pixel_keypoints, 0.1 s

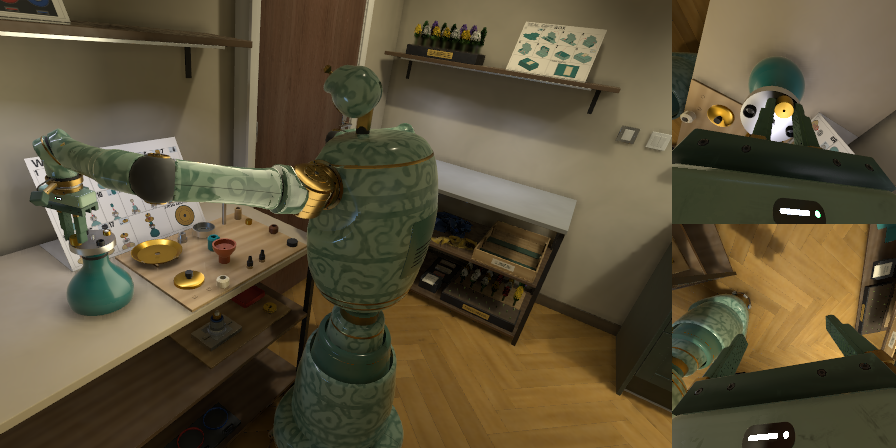R 254 -178 1654, -13 89 44, 54 -31 78, 110. L -618 28 914, -13 89 44, -96 -22 16, 25. Base. Camera 716, 13 -89 -44

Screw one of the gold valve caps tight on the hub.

R563397500 L232446500237515498245517502 B500500500
